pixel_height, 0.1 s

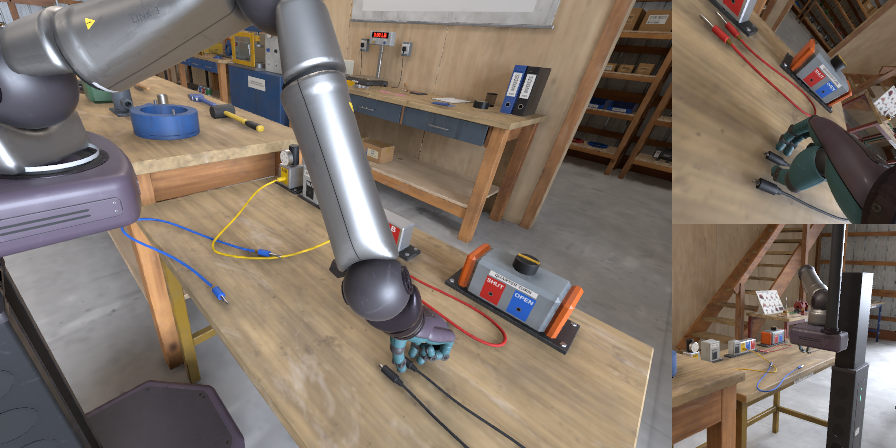R 162 444 345, 6 100 -7, 80 -1 60, 22, tips 15 28 124, 24 65 125, 6 65 125, -10 40 67, -21 39 59. Base. Camera 460, 4 49 87, 100 -9 0

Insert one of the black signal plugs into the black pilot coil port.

R409359015509493508501t500500499i500500500r500500500l500500500 B500500500
